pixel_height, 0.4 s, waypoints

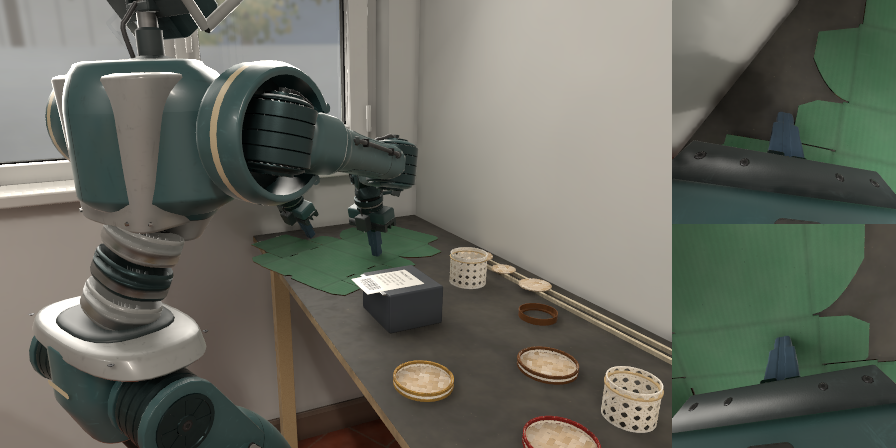R 92 437 1228, 14 98 17, 76 0 -65, 0. L -84 438 1391, 32 85 43, 70 9 -71, 0. Base. Camera 454, -1 29 96, 100 2 0

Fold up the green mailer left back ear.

R376254005500500500501 L310233015499500501501 B500500500
